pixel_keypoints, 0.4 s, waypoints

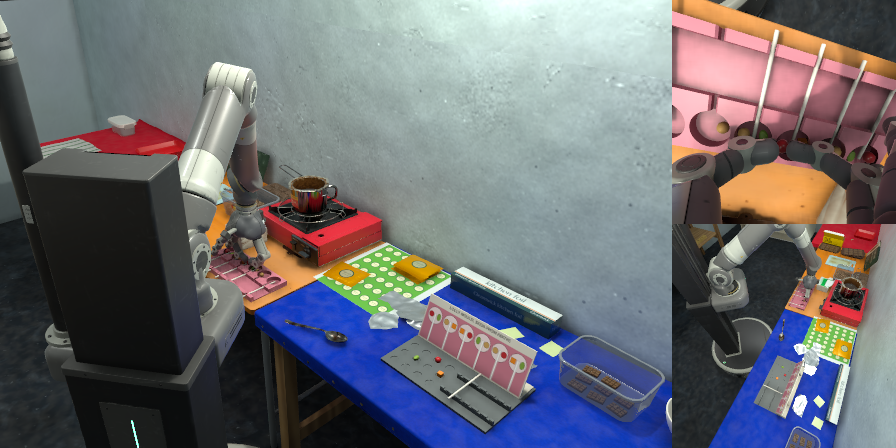R -265 114 1727, -4 87 49, -81 -32 49, 7, tips 0 -17 157, 30 113 166, 0 13 160, -30 113 166. Base. Camera 917, -1 -89 -46

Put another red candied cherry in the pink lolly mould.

R411504500416558499408552501t500497500i500502499m500505500r500502498 B500500500
